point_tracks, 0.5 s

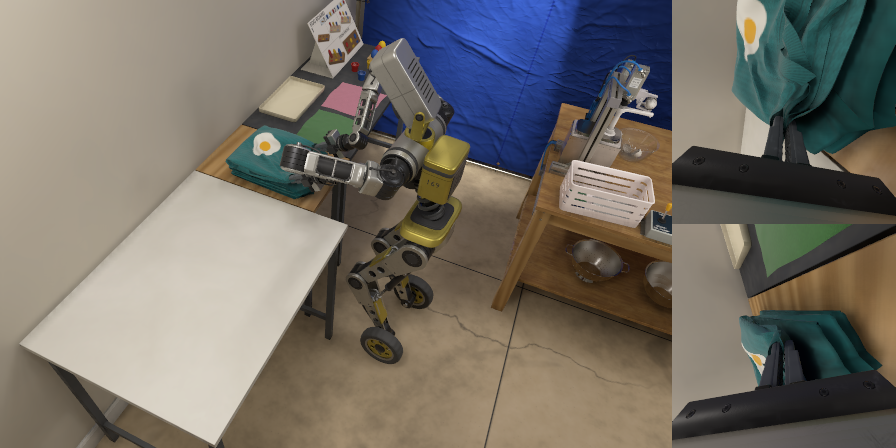R -72 -318 2074, -76 4 65, 46 74 50, 5. L -166 -174 1936, -77 5 63, 45 75 48, 5. Base. Camera 1385, 4 -68 -73
0: (339.8, 142.6, 1.996)
1: (316.4, 144.2, 2.068)
2: (319.3, 149.1, 2.081)
10: (315.4, 174.6, 1.860)
11: (294.0, 180.8, 1.942)
12: (290.8, 175.5, 1.930)
base: (0.000, 0.000, 0.000)

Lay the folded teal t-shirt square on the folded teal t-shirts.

0: (340.0, 144.3, 2.001)
1: (316.9, 146.4, 2.075)
2: (319.2, 150.3, 2.084)
10: (315.6, 176.4, 1.865)
11: (294.3, 182.6, 1.947)
12: (290.9, 177.1, 1.934)
